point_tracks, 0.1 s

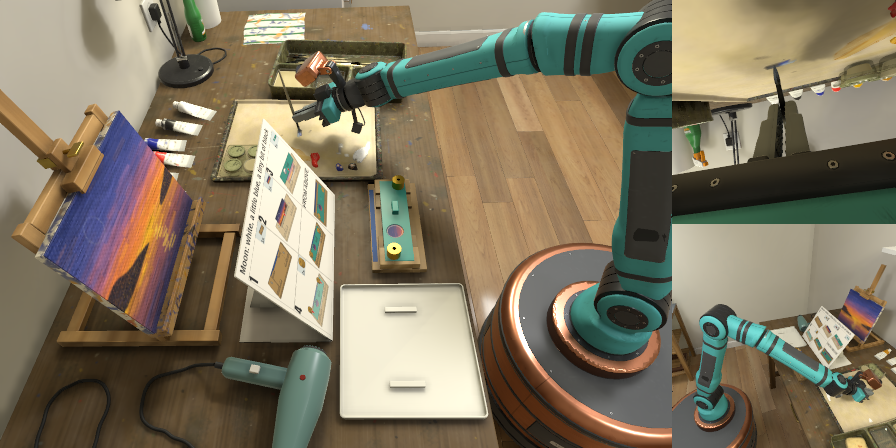R -97 -278 1132, -86 21 47, -14 77 -62, 5. Base. Camera 763, -4 -62 -78
0: (337.5, 99.1, 1.075)
1: (298.5, 112.2, 1.140)
2: (296.6, 118.3, 1.124)
base: (0.000, 0.000, 0.000)

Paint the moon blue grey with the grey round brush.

0: (337.5, 98.4, 1.078)
1: (298.6, 112.0, 1.141)
2: (297.0, 116.9, 1.129)
